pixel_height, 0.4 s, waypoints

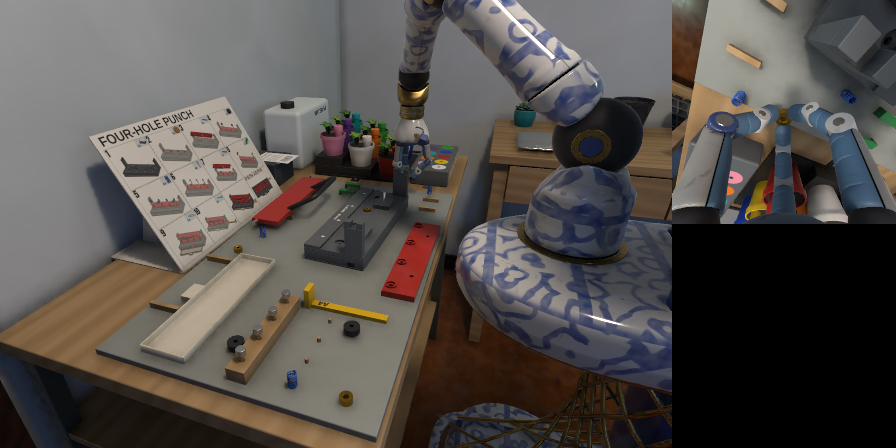R 181 383 1036, 0 100 -1, -93 0 36, 12, tips 0 -14 146, 12 6 146, -13 7 146. Base. Camera 453, -1 45 89, 100 3 0

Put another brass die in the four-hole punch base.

R396152141500511500488t500509496i487493492m513493493 B500500500
